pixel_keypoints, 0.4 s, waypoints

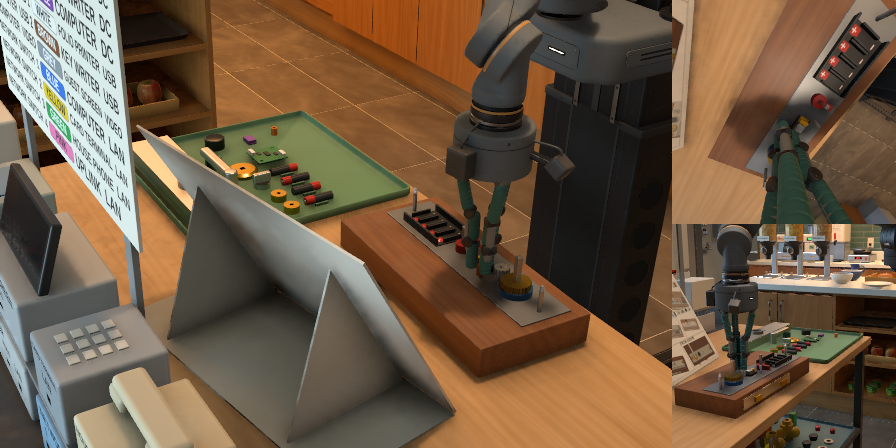R 193 48 1293, -1 88 48, -22 -47 85, 10. Camera 1567, 1 -87 -49

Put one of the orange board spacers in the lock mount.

R652433500649567495638540505
